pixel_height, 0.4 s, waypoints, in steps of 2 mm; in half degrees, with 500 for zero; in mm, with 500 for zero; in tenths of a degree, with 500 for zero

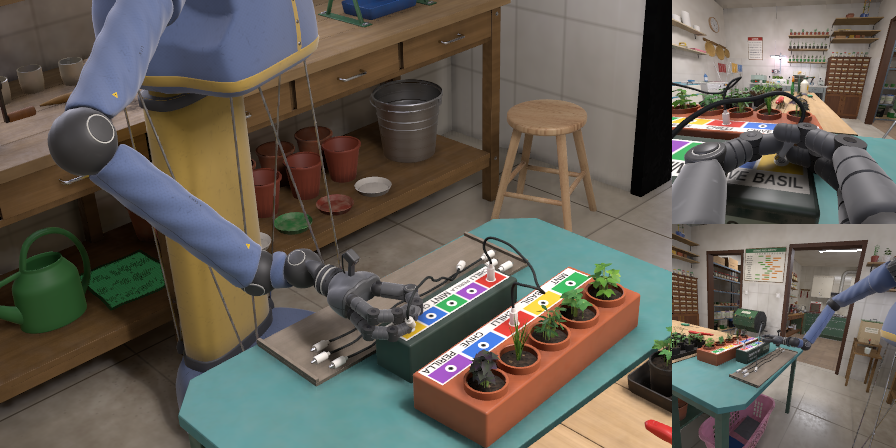R 67 989 1460, 75 6 -66, -66 2 -75, 0, tips 0 -12 160, 15 -3 158, -15 13 163. Base. Camera 1878, -3 47 88, 100 7 0

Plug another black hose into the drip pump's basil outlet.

R407315446500500499500t500497500i500502500m500501499 B500500500
